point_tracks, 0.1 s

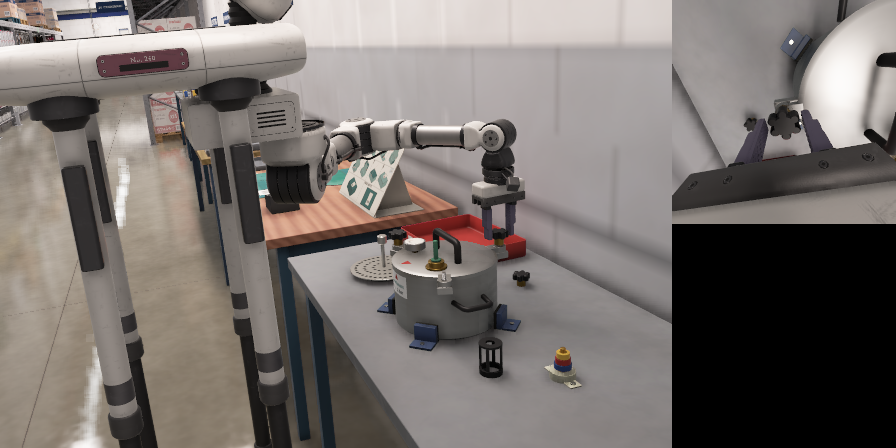R 375 18 1470, 9 95 29, -93 18 -32, 47. Base. Camera 660, -9 -95 -29
0: (497.3, 180.3, 1.435)
1: (510.4, 228.3, 1.481)
2: (485.5, 233.8, 1.459)
base: (0.000, 0.000, 0.000)

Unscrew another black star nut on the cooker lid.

0: (497.5, 180.3, 1.434)
1: (511.0, 228.1, 1.482)
2: (485.0, 233.9, 1.458)
